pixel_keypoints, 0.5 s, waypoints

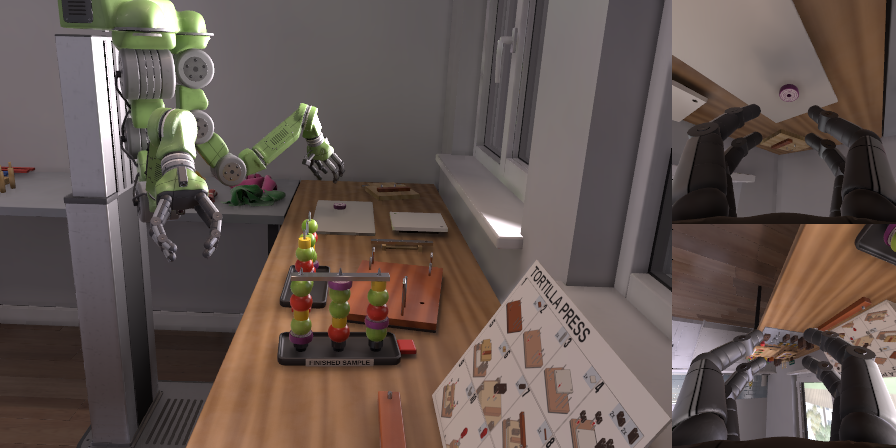R -254 42 1001, 23 88 -41, 93 -8 35, 44, tips 18 -30 147, 18 30 147, -18 30 146, -18 -30 147. L -22 -174 2054, 30 70 64, -79 -20 59, 52, tips 19 34 146, 18 -34 146, -18 -34 146, -18 34 146. Base. Camera 585, 2 -96 -29

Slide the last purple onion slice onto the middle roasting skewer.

R345446500334537499374532501t500500500i500500500m500500500r500500500 L494407542495442542513447541t500501500i500500500m500500500r500499499
